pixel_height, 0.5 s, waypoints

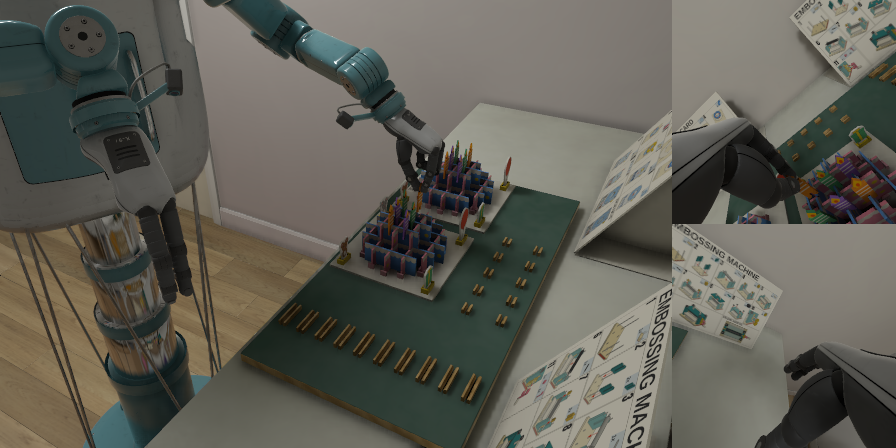R -193 381 504, 0 100 0, 48 0 -88, 96, tips 15 -12 123, 21 106 124, 4 106 125. L 139 552 923, 8 100 -5, -90 9 43, 0, tips 15 -39 124, 17 -52 125, 7 -45 63. Base. Camera 710, -1 56 83, 100 3 0

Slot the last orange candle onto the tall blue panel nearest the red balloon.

R162255329 L420190146498502497500t501490497i502509496m500500500
